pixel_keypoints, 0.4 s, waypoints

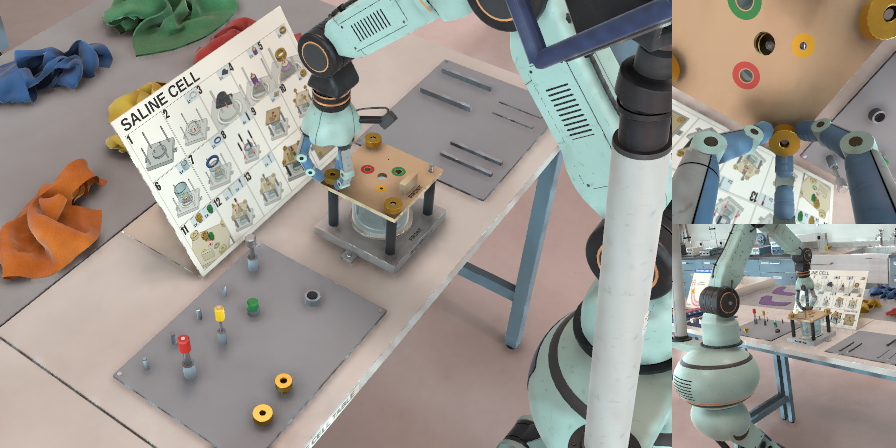R -6 -84 1465, 1 71 71, -53 60 -60, 25, tips 0 -20 147, 18 10 146, -17 10 146. Base. Camera 1100, -1 -71 -70

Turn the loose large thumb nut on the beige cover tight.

R496339499505422491488424508t500510495i489494495m509494495 B500500500
